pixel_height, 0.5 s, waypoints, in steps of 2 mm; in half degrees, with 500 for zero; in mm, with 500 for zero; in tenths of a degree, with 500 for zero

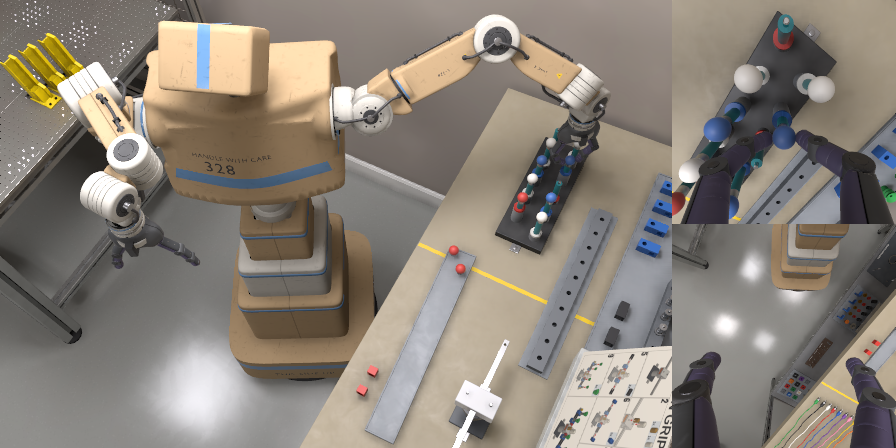R -436 1108 560, 0 100 0, 100 0 0, 126, tips 0 -74 146, 0 74 147. L 457 1388 939, 5 100 -1, 99 -5 13, 23, tips 0 20 146, 0 -19 146. Base. Camera 2365, -7 87 49, 100 8 0

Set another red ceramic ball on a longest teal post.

R155261629500500500500i500500500 L562156509500500500513t500506500i500493500 B500500500
